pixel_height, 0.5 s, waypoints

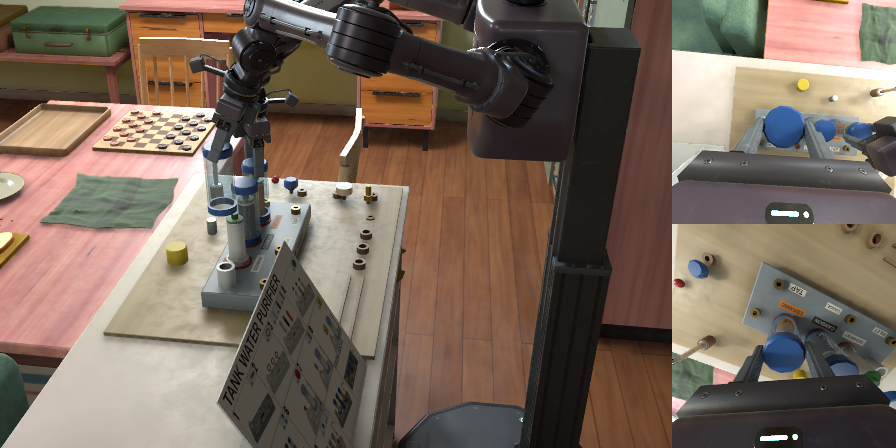R -181 735 1588, -1 100 1, 36 1 -93, 57. L -224 608 1391, -37 93 6, 15 0 99, 56. Base. Camera 922, 0 49 87, 100 0 0

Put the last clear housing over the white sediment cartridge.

R254165185500500500496 L231165270500499500496 B500500500
